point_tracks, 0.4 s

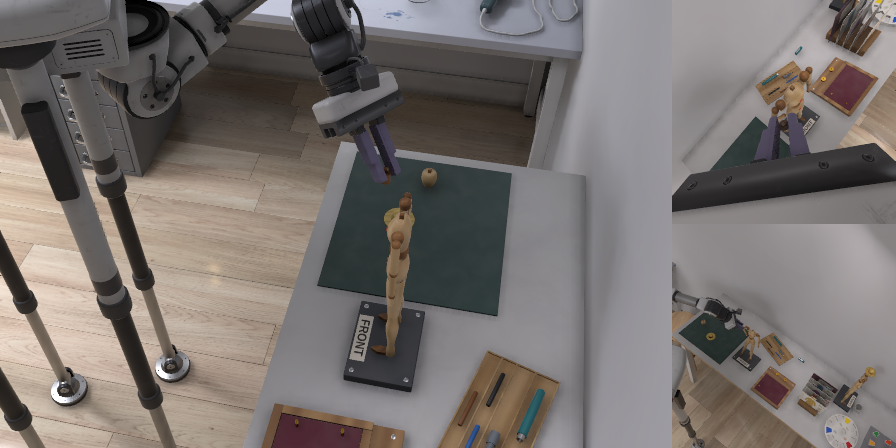R 67 -74 1071, 39 89 24, -79 46 -41, 13. Base. Camera 1098, -1 -67 -74
0: (350.6, 87.4, 1.042)
1: (393.6, 164.0, 1.078)
2: (374.9, 174.4, 1.064)
base: (0.000, 0.000, 0.000)

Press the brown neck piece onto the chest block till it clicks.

0: (351.3, 91.0, 1.014)
1: (390.5, 173.0, 1.043)
2: (378.5, 179.1, 1.035)
